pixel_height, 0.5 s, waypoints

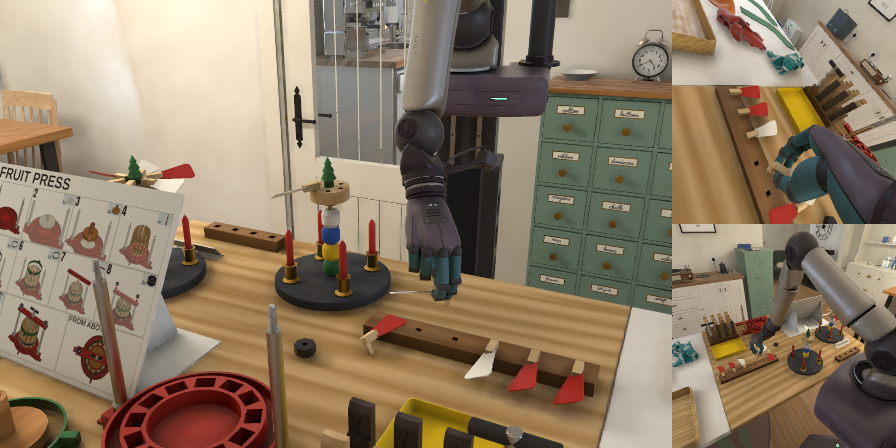R 145 435 838, -1 100 6, 10 6 -99, 8, tips 15 37 123, 23 59 124, 6 60 124, -10 42 56, -22 42 51. Base. Camera 537, -1 36 93, 100 3 0

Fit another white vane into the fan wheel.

R431272120500584500492t501512496i499495498m500495498r499500501l500500500
